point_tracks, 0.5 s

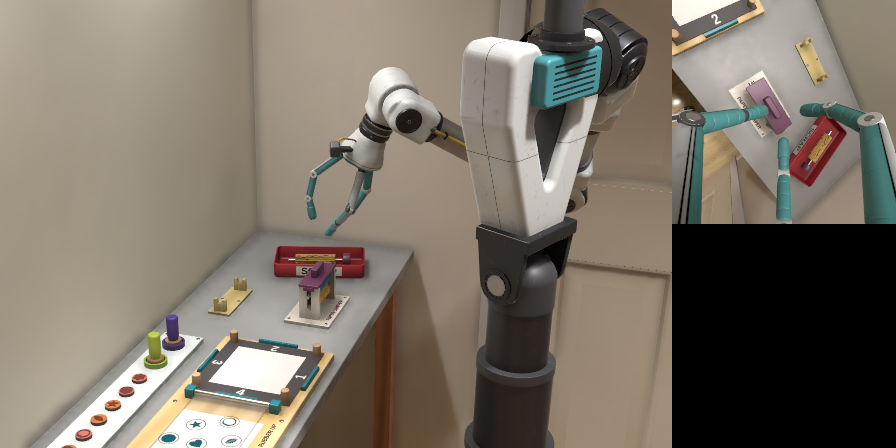R -17 -4 1895, -41 79 46, -17 -56 81, 44, tips 0 -28 199, 25 14 199, -25 14 199. Base. Camera 898, 1 -93 -37
0: (352.6, 170.2, 1.840)
1: (328.9, 230.4, 1.869)
2: (323.6, 211.8, 1.921)
3: (0.000, -0.028, 0.199)
4: (0.025, 0.014, 0.199)
5: (-0.025, 0.014, 0.199)
base: (0.000, 0.000, 0.000)

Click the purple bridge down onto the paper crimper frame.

0: (352.8, 169.7, 1.840)
1: (328.5, 229.6, 1.869)
2: (323.2, 210.7, 1.921)
